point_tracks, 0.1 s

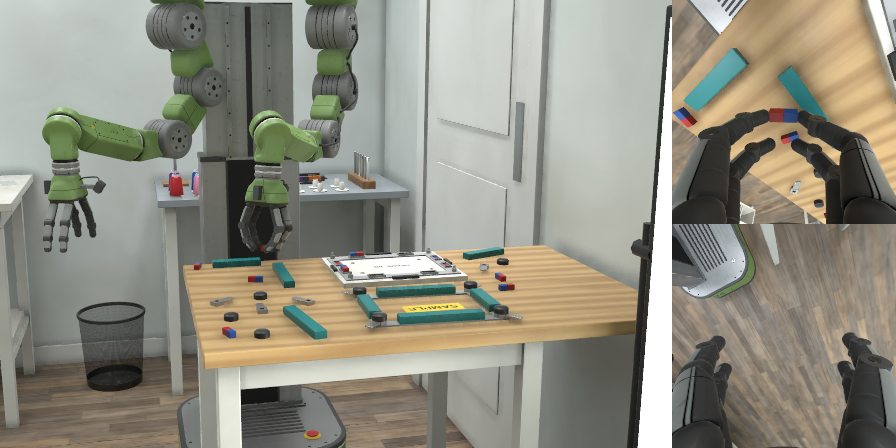R -603 34 1969, 1 98 21, -16 21 -96, 126, tips 18 -74 147, 18 74 147, -18 74 147, -18 -74 147. L -160 48 1929, -6 99 9, 90 10 -43, 29, tips 19 21 147, 18 -24 147, -18 -18 146, -18 17 146. Base. Camera 509, 0 -98 -20
0: (66.3, 185.8, 1.944)
1: (84.2, 230.9, 2.039)
2: (54.7, 245.3, 1.898)
3: (0.018, -0.074, 0.147)
4: (0.018, 0.074, 0.147)
5: (-0.018, 0.074, 0.147)
6: (-0.018, -0.074, 0.147)
10: (266.1, 190.7, 1.917)
11: (272.8, 245.5, 1.918)
12: (253.9, 243.2, 1.939)
13: (0.019, 0.021, 0.147)
14: (0.018, -0.024, 0.147)
15: (-0.018, -0.018, 0.146)
16: (-0.018, 0.017, 0.146)
base: (0.000, 0.000, 0.000)

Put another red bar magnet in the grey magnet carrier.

0: (66.1, 185.9, 1.944)
1: (84.1, 231.0, 2.039)
2: (54.5, 245.4, 1.898)
10: (292.4, 190.3, 1.928)
11: (293.3, 244.6, 1.930)
12: (283.3, 242.2, 1.954)
13: (0.019, 0.018, 0.146)
14: (0.018, -0.017, 0.146)
15: (-0.018, -0.016, 0.146)
16: (-0.018, 0.015, 0.146)
